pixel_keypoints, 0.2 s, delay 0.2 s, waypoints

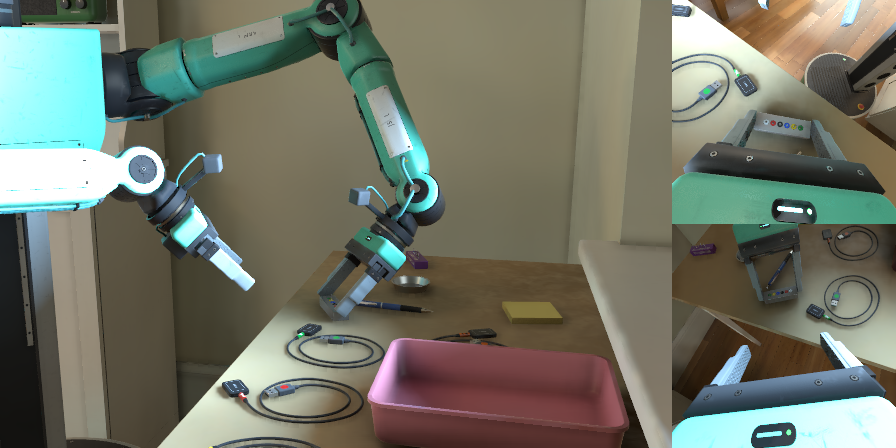R -147 69 1114, 66 66 35, 28 22 -94, 104. L -2 118 1167, -65 75 -6, -31 -20 93, 80. Camera 392, 0 -98 -22

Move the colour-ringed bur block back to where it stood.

R345487500396552500410586500 L555498508498574496521597507
